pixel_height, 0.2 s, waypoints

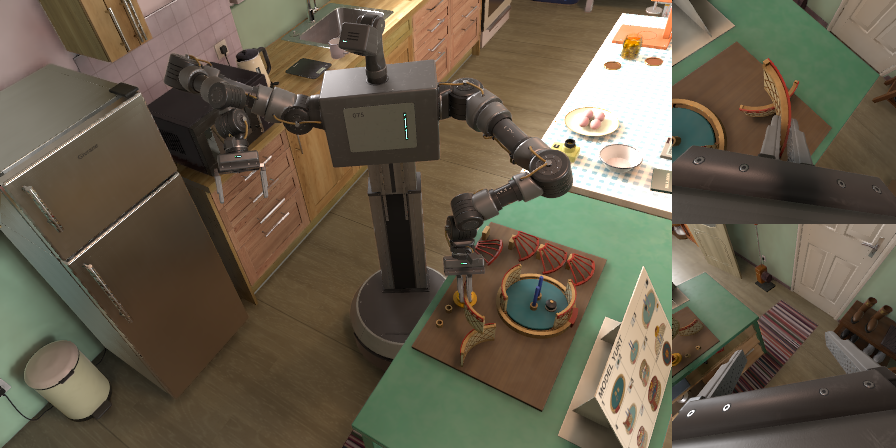R -400 900 1057, 7 64 -77, -94 -21 -27, 110. L 186 1249 899, -4 80 -60, -100 0 5, 10. Base. Camera 1437, -11 70 71, 99 15 0

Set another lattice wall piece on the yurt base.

R243195537 L475297188500481500490 B500500500
